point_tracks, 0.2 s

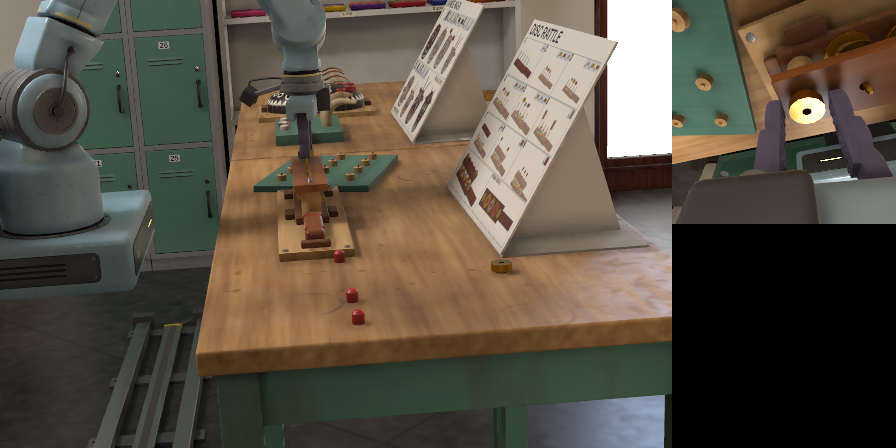R -47 -124 1802, 6 97 24, -5 25 -97, 33. Base. Camera 405, -6 -97 -25
0: (300.8, 71.2, 1.773)
1: (307.0, 143.0, 1.828)
2: (304.5, 148.8, 1.777)
base: (0.000, 0.000, 0.000)

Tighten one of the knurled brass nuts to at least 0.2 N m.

0: (295.9, 71.7, 1.771)
1: (294.4, 144.2, 1.824)
2: (307.8, 148.6, 1.778)
